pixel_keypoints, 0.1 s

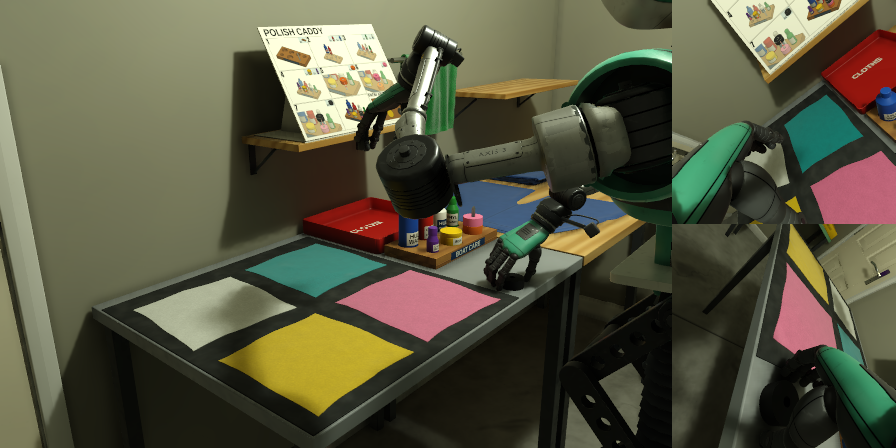R 396 126 1371, -9 85 52, -89 16 -42, 69, tips 15 4 124, 21 89 125, 4 89 125, -13 90 122, -28 90 109. L 114 -155 1227, 3 95 31, 74 18 -65, 96, tips 15 12 123, 21 -106 124, 4 -106 125, -12 -107 122, -28 -104 102. Base. Camera 1365, -3 -95 -30

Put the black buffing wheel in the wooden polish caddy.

R688516501688578500660588502t500502500i500498500m500498500r500498500l500499500 L556293500 B500500500
